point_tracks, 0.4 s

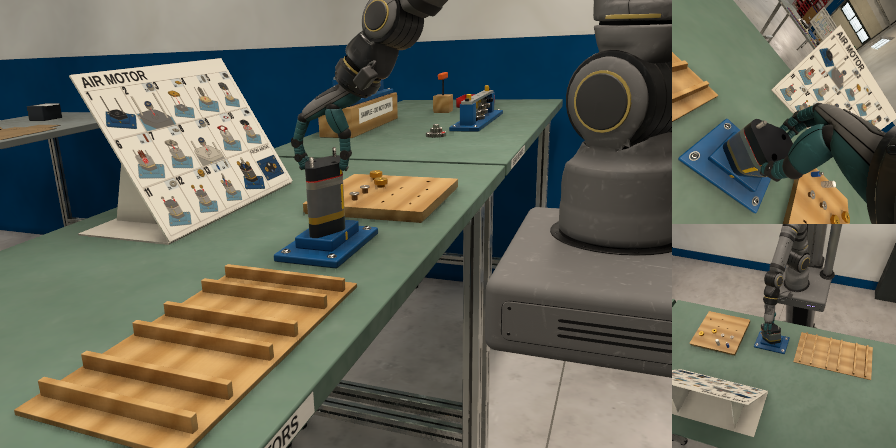R -18 -89 920, 5 95 30, -91 -8 41, 48, tips 12 8 105, 18 69 106, 3 68 106. Base. Camera 306, -5 -96 -29
0: (317.4, 75.7, 0.883)
1: (343.9, 161.9, 0.906)
2: (301.5, 159.9, 0.934)
3: (0.012, 0.008, 0.105)
4: (0.018, 0.069, 0.106)
5: (0.003, 0.068, 0.106)
base: (0.000, 0.000, 0.000)

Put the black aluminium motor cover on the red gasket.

0: (316.7, 54.4, 0.875)
1: (346.8, 142.1, 0.896)
2: (297.5, 140.4, 0.928)
3: (0.012, 0.002, 0.105)
4: (0.018, 0.077, 0.106)
5: (0.003, 0.075, 0.106)
